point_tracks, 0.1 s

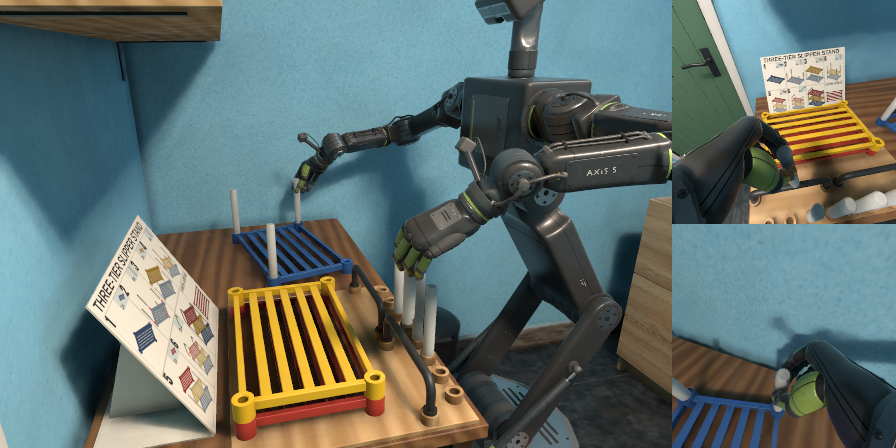R -137 -125 1636, -48 85 19, -24 -33 91, 15, tips 15 29 124, 21 58 125, 4 60 125, -13 54 122, -27 57 109. L 130 59 810, -17 65 74, 93 -15 35, 15, tips 16 -30 124, 21 -60 126, 4 -60 125, -13 -55 122, -28 -56 109. Base. Camera 591, -2 -94 -34
0: (312.0, 156.5, 1.613)
1: (296.4, 188.2, 1.620)
2: (294.8, 185.6, 1.652)
3: (0.015, 0.029, 0.124)
4: (0.021, 0.058, 0.125)
5: (0.004, 0.060, 0.125)
6: (-0.013, 0.054, 0.122)
7: (-0.027, 0.057, 0.109)
10: (433.6, 210.5, 0.721)
11: (419.5, 255.6, 0.816)
12: (402.0, 259.1, 0.804)
13: (0.016, -0.030, 0.124)
14: (0.021, -0.060, 0.126)
15: (0.004, -0.060, 0.125)
16: (-0.013, -0.055, 0.122)
17: (-0.028, -0.056, 0.109)
base: (0.000, 0.000, 0.000)

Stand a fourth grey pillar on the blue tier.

0: (311.9, 157.3, 1.615)
1: (295.9, 188.4, 1.628)
2: (295.0, 186.9, 1.646)
3: (0.016, 0.044, 0.120)
4: (0.020, 0.049, 0.122)
5: (0.004, 0.054, 0.122)
6: (-0.013, 0.055, 0.122)
10: (410.5, 201.1, 0.759)
11: (398.6, 246.2, 0.851)
12: (388.4, 247.6, 0.846)
13: (0.017, -0.043, 0.120)
14: (0.020, -0.050, 0.122)
15: (0.005, -0.055, 0.124)
